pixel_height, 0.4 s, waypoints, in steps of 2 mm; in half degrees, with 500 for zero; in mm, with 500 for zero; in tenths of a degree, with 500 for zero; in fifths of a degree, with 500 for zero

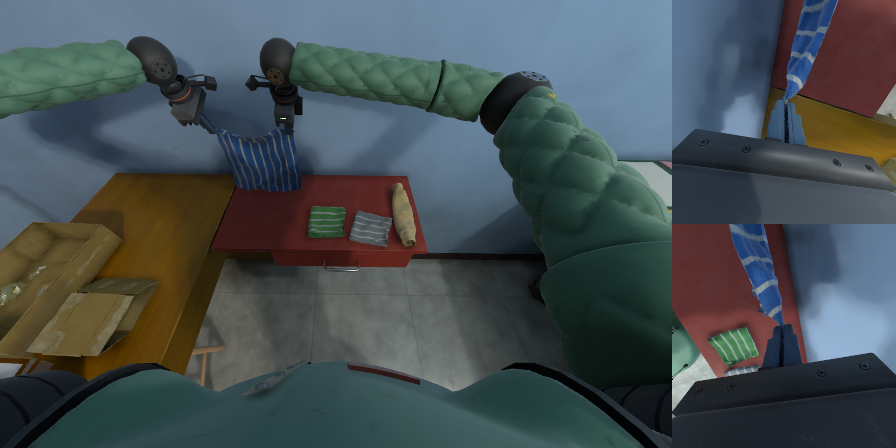R -144 369 657, -10 93 34, 1 -34 94, 2. L -383 368 659, 10 94 34, -1 34 -94, 2. Base. Head 0 52. Camera 1433, 0 79 61, 100 0 0

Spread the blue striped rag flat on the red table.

R291128533500499500498 L207128533500500500498 B500500500 E501500
